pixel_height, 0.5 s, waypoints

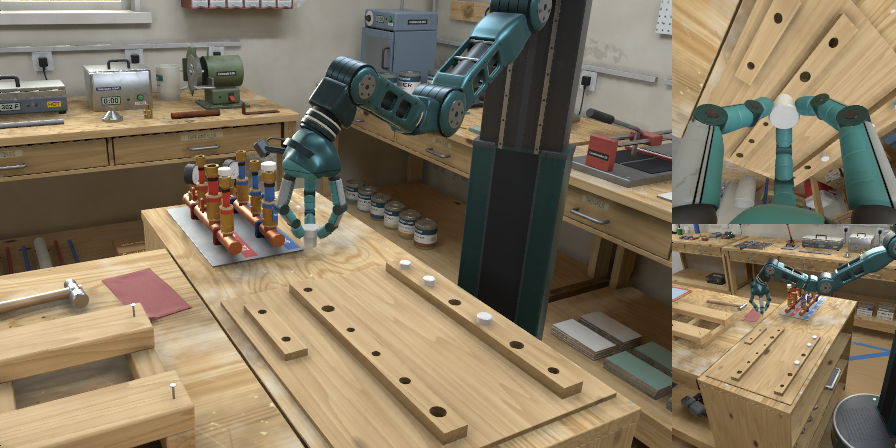R -29 396 979, 0 100 0, 82 0 57, 25, tips 0 -21 152, 19 11 152, -17 10 152. Base. Camera 594, 1 37 93, 100 -3 0

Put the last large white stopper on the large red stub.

R237174237500536500485t500525486i469483478m531482477 B500500500
